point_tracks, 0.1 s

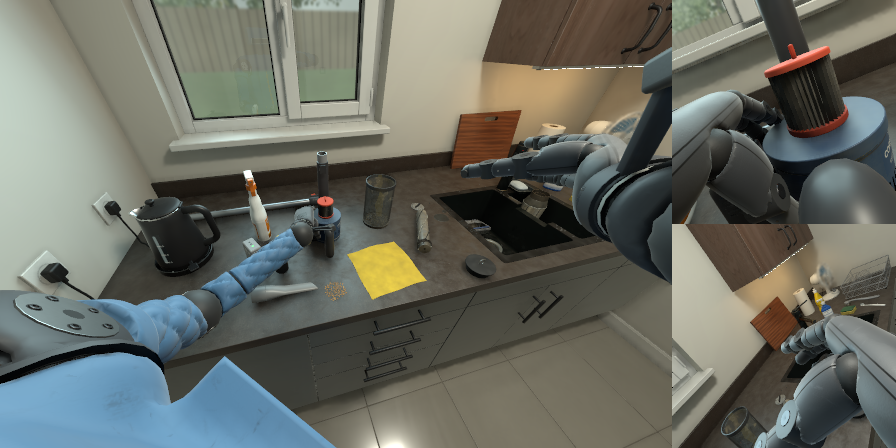R 226 -84 304, -37 -24 90, 91 -31 29, 96, tips 17 -13 122, 29 106 124, 6 107 125, -18 107 121. L -80 0 860, 18 35 92, 30 87 -39, 83, tips 16 2 125, 30 -111 121, 6 -83 124, -17 -92 121. Camera 606, 0 -78 -62
0: (649.9, 159.3, 0.197)
1: (473.1, 170.2, 0.287)
2: (533.8, 150.4, 0.321)
3: (0.017, -0.013, 0.122)
4: (0.029, 0.106, 0.124)
5: (0.006, 0.107, 0.125)
6: (-0.018, 0.107, 0.121)
10: (303.8, 210.4, 0.749)
11: (317.3, 235.4, 0.840)
12: (310.1, 211.4, 0.880)
13: (0.016, 0.002, 0.125)
14: (0.030, -0.111, 0.121)
15: (0.006, -0.083, 0.124)
16: (-0.017, -0.092, 0.121)

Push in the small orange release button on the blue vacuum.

0: (650.2, 159.4, 0.197)
1: (473.3, 170.2, 0.287)
2: (534.0, 150.3, 0.321)
10: (303.7, 210.4, 0.749)
11: (316.7, 233.9, 0.842)
12: (310.6, 212.9, 0.877)
13: (0.017, 0.003, 0.125)
14: (0.030, -0.112, 0.121)
15: (0.006, -0.084, 0.124)
16: (-0.017, -0.093, 0.121)
